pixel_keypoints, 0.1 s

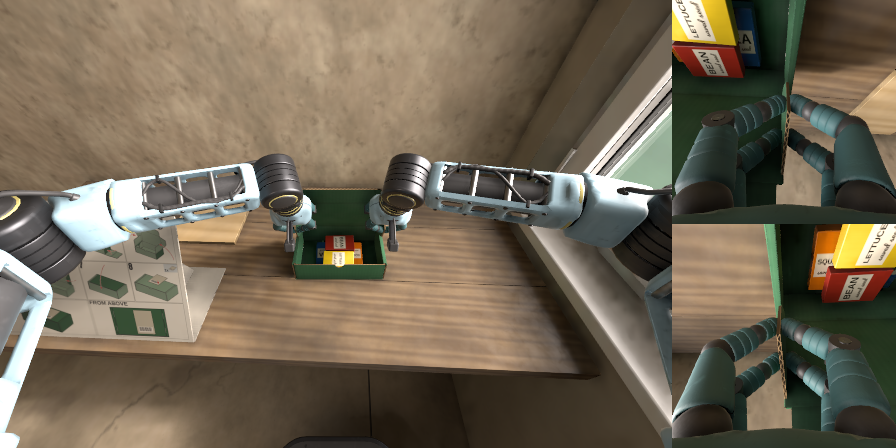R 111 -5 600, 1 28 96, -100 -3 2, 0, tips 19 -10 130, 19 3 129, -19 7 129, -19 -6 128. L -93 -4 599, -1 27 96, -100 4 -3, 0, tips 19 9 128, 19 -4 126, -19 -7 128, -19 6 127. Base. Head 0 45. Camera 562, 0 -70 -71

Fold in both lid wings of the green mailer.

R555507492549510501541509501t500519490i500476483m500479487r500521486 L452507495458510504466510503t500488494i500516490m500522486r500480487
